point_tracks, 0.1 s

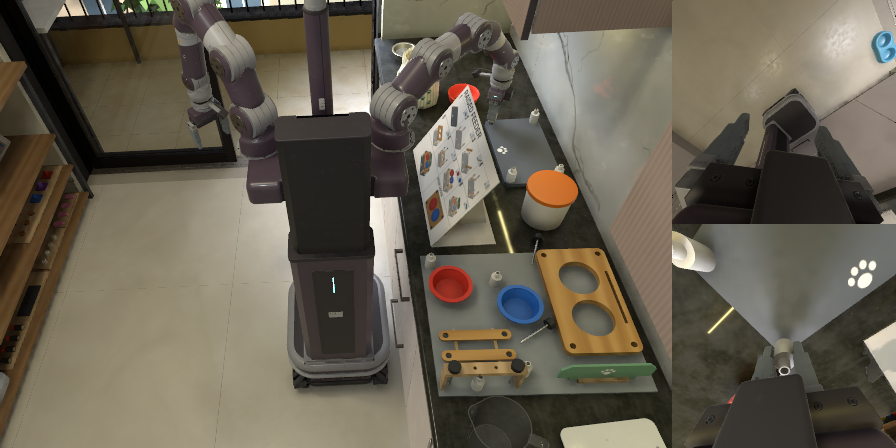R 551 -386 1859, 4 64 76, -47 69 -55, 27. L -400 -282 1711, 3 64 77, 75 -53 41, 94. Base. Camera 1260, -4 -64 -77
0: (498.8, 84.2, 1.768)
1: (494.1, 109.2, 1.872)
2: (490.1, 116.9, 1.846)
10: (202.7, 105.4, 1.618)
11: (225.8, 127.5, 1.734)
12: (196.0, 143.8, 1.687)
base: (0.000, 0.000, 0.000)

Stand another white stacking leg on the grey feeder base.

0: (498.2, 86.8, 1.775)
1: (492.5, 113.8, 1.873)
2: (490.8, 117.0, 1.862)
10: (202.7, 105.4, 1.619)
11: (225.7, 127.6, 1.734)
12: (196.0, 143.8, 1.687)
